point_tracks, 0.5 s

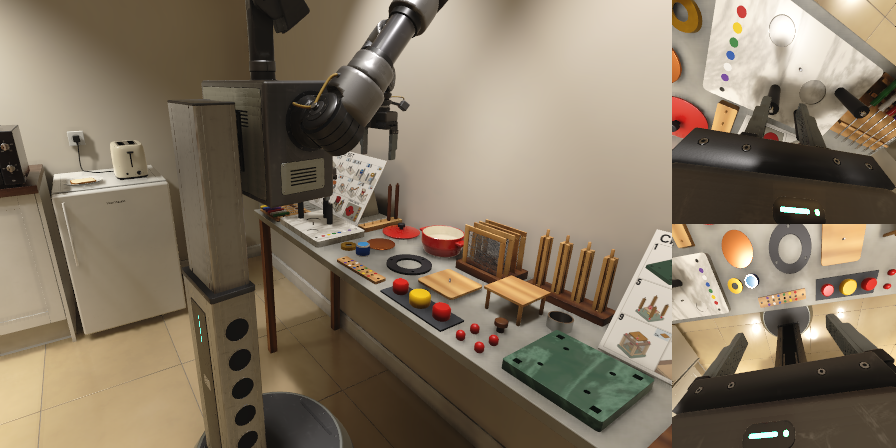R 123 -211 1210, 0 94 33, 61 26 -75, 110. L -52 -111 1641, 1 94 33, -73 -22 64, 36. Base. Camera 587, 0 -94 -33
0: (377.8, 110.0, 1.170)
1: (362.1, 149.1, 1.259)
2: (392.0, 154.9, 1.161)
10: (321.6, 165.8, 1.601)
11: (317.2, 194.1, 1.659)
12: (327.1, 196.6, 1.623)
base: (0.000, 0.000, 0.000)

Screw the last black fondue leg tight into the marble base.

0: (378.0, 110.0, 1.170)
1: (362.2, 149.1, 1.258)
2: (392.2, 155.0, 1.161)
10: (328.1, 165.8, 1.605)
11: (323.1, 193.8, 1.665)
12: (333.7, 196.6, 1.626)
